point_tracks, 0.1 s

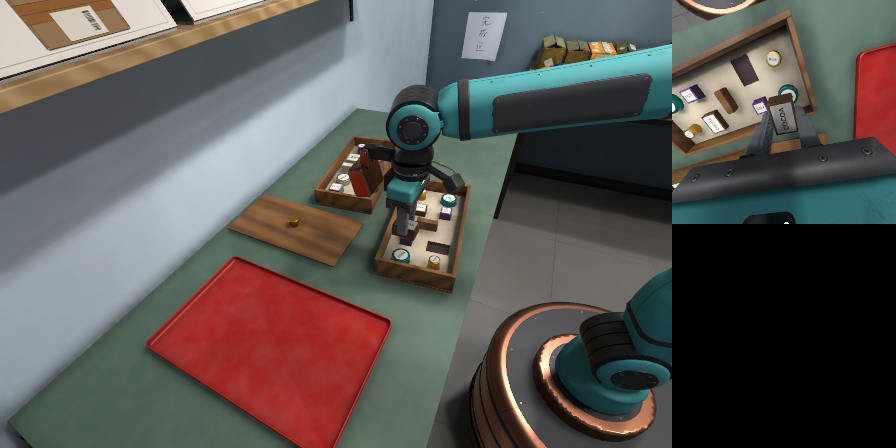R 143 -2 678, 7 75 66, -50 60 -63, 31. Base. Camera 584, -7 -75 -66
0: (409.3, 172.2, 0.599)
1: (409.3, 214.8, 0.694)
2: (400.3, 229.7, 0.662)
base: (0.000, 0.000, 0.000)

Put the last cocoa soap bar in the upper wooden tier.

0: (437.7, 168.7, 0.611)
1: (431.2, 214.8, 0.698)
2: (429.5, 220.9, 0.684)
